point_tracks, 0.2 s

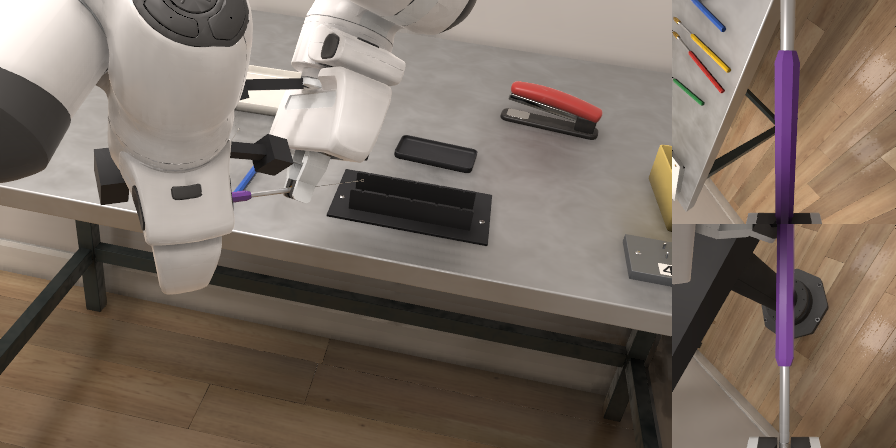R -35 -35 743, -31 95 0, -36 -12 93, 7. L -159 -19 689, -27 40 88, 27 90 -33, 8. Camera 516, 8 -83 -56
0: (336.7, 67.6, 0.742)
1: (302.6, 187.8, 0.730)
2: (293.7, 185.7, 0.755)
10: (167.4, 133.7, 0.584)
11: (159.9, 215.8, 0.685)
12: (153.8, 187.7, 0.694)

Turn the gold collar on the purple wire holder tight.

0: (330.5, 70.1, 0.757)
1: (300.9, 186.5, 0.734)
2: (294.7, 187.8, 0.753)
10: (171.1, 156.9, 0.579)
11: (158.7, 212.8, 0.687)
12: (154.6, 191.4, 0.691)
